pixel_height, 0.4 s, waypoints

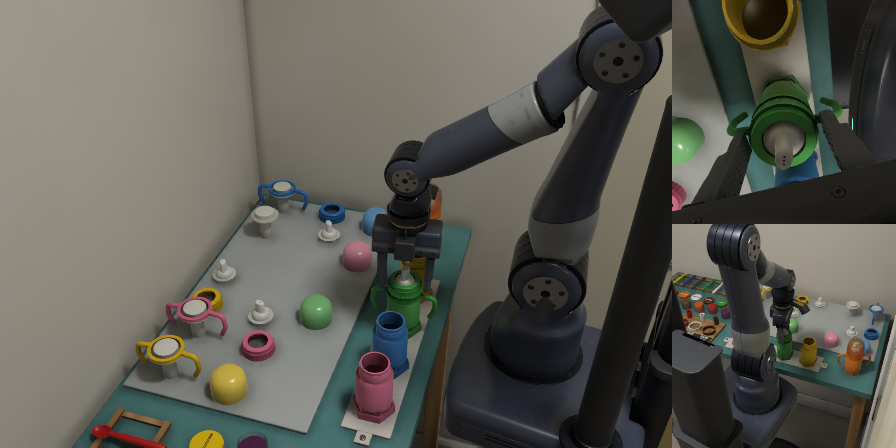R 107 770 916, 0 100 0, 98 0 -20, 65. Base. Camera 883, -1 58 82, 100 1 0

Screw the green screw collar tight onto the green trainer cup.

R404280113501423501500 B500500500
